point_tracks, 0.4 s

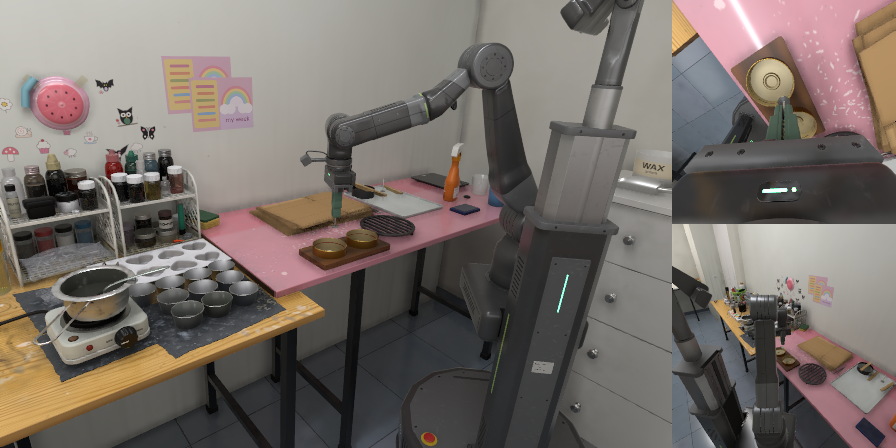R 0 -32 1171, -5 93 36, -27 -36 89, 2. Base. Camera 1292, 5 -93 -36
0: (337.3, 168.2, 1.127)
1: (336.1, 212.7, 1.161)
2: (334.0, 209.9, 1.180)
base: (0.000, 0.000, 0.000)

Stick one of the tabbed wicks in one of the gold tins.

0: (331.8, 177.3, 1.106)
1: (331.0, 222.4, 1.139)
2: (328.6, 219.4, 1.160)
